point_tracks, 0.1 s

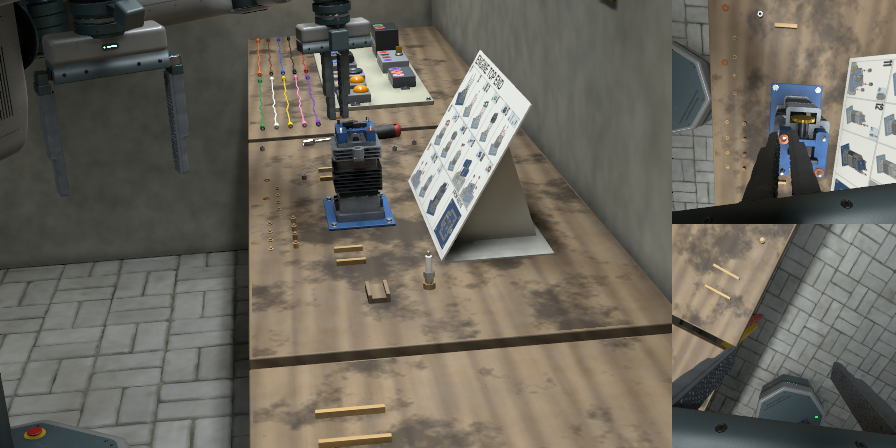R -247 -60 1263, 6 93 36, -91 20 -37, 128. L 3 -208 2024, 6 93 36, 96 -15 24, 13. Base. Camera 734, -6 -93 -36
0: (107.9, 69.7, 1.219)
1: (183.1, 160.0, 1.290)
2: (57.6, 183.3, 1.236)
10: (333.1, 46.6, 1.981)
11: (345.1, 109.6, 2.028)
12: (328.3, 111.8, 2.020)
base: (0.000, 0.000, 0.000)

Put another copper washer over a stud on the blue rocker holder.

0: (107.8, 69.9, 1.219)
1: (183.1, 160.2, 1.290)
2: (57.6, 183.6, 1.236)
10: (333.5, 50.4, 1.984)
11: (342.4, 113.6, 2.029)
12: (332.0, 115.0, 2.024)
